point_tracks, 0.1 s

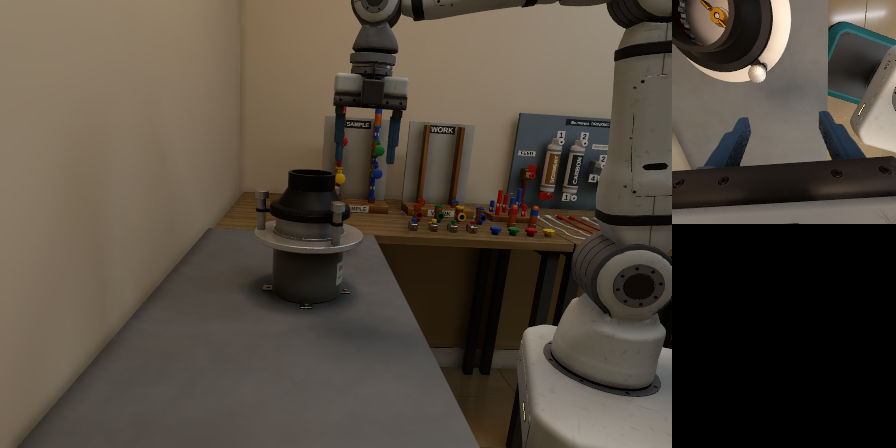R 47 -112 703, -7 97 25, 100 6 5, 72. Camera 1175, 6 -97 -25
0: (370.3, 75.8, 0.673)
1: (335.4, 152.0, 0.700)
2: (392.1, 155.7, 0.705)

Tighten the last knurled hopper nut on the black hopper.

0: (387.0, 65.2, 0.650)
1: (341.8, 145.0, 0.657)
2: (415.4, 147.8, 0.702)
